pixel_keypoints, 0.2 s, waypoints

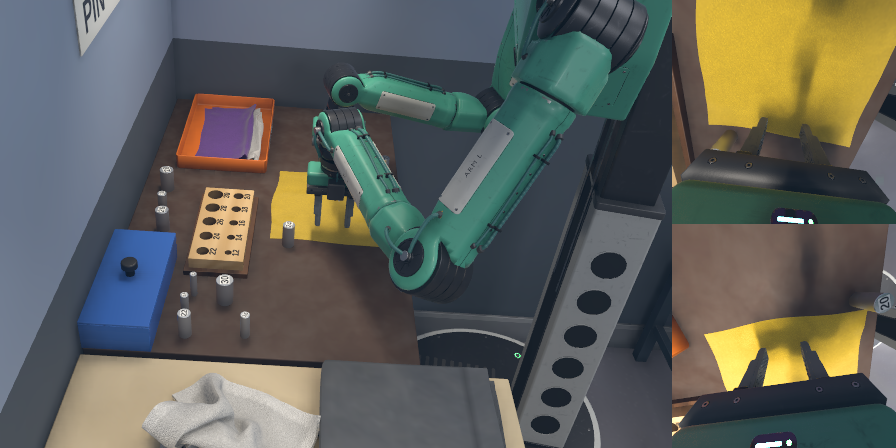R -2 -116 1601, -8 80 59, 100 7 4, 48. L -7 -9 1456, -7 80 60, 100 7 4, 48. Base. Camera 899, 8 -80 -60

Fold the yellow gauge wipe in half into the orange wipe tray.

R504355504483424504513428504 L500424504512500504479496504 B500500500
